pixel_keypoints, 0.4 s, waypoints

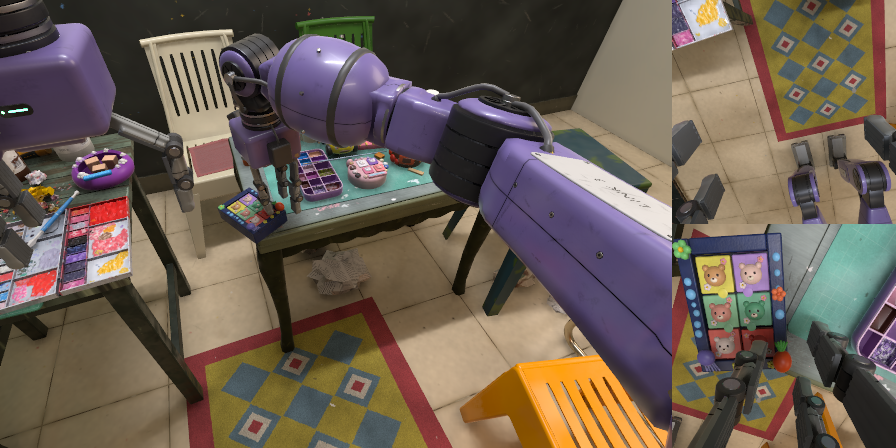R -110 -47 674, 3 70 71, 84 -41 36, 32. L -218 -2 348, 0 71 70, 94 -23 24, 128. Camera 494, 0 -71 -70

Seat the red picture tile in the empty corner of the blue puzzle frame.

R432381500431469502453455498 L208323501
